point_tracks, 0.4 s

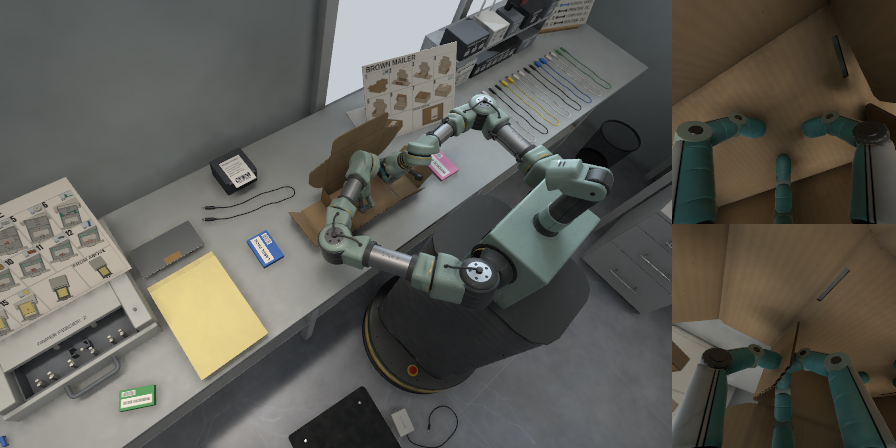R 169 -188 1436, -38 13 92, -77 51 -39, 0, tips 0 -12 131, 2 3 133, -7 3 133. L 58 -69 1406, -12 47 88, -77 51 -38, 44, tips 0 30 133, 26 -15 132, -26 -16 132. Base. Camera 1190, 12 -47 -87
0: (398.7, 162.7, 1.326)
1: (383.4, 170.3, 1.440)
2: (379.4, 172.8, 1.432)
3: (0.000, -0.012, 0.131)
4: (0.002, 0.003, 0.133)
5: (-0.007, 0.003, 0.133)
10: (356.8, 185.1, 1.301)
11: (344.3, 208.1, 1.394)
12: (357.9, 199.2, 1.418)
13: (0.000, 0.030, 0.133)
14: (0.026, -0.015, 0.132)
15: (-0.026, -0.016, 0.132)
base: (0.000, 0.000, 0.000)

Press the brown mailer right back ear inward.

0: (397.3, 164.0, 1.336)
1: (383.7, 170.9, 1.453)
2: (377.2, 175.1, 1.440)
3: (0.000, 0.003, 0.120)
4: (-0.019, -0.011, 0.108)
5: (0.016, -0.009, 0.109)
10: (356.0, 186.1, 1.307)
11: (342.5, 209.9, 1.397)
12: (358.1, 199.5, 1.426)
13: (0.000, 0.034, 0.135)
14: (0.027, -0.021, 0.137)
15: (-0.034, -0.016, 0.136)
